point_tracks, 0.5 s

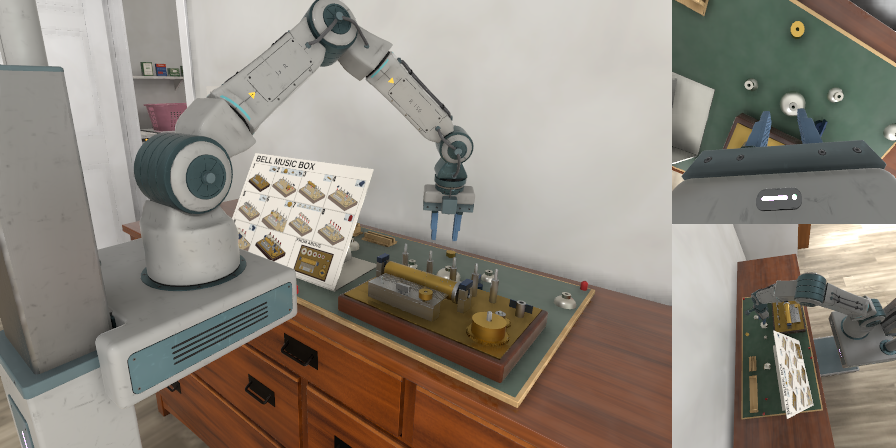R 261 25 1009, 3 88 47, 99 5 -16, 38. Base. Camera 462, 0 -95 -31
0: (448.2, 187.8, 0.953)
1: (431.0, 232.8, 1.014)
2: (455.7, 234.3, 1.005)
base: (0.000, 0.000, 0.000)

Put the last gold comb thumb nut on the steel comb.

0: (456.3, 194.4, 1.062)
1: (437.5, 233.8, 1.124)
2: (458.1, 232.9, 1.131)
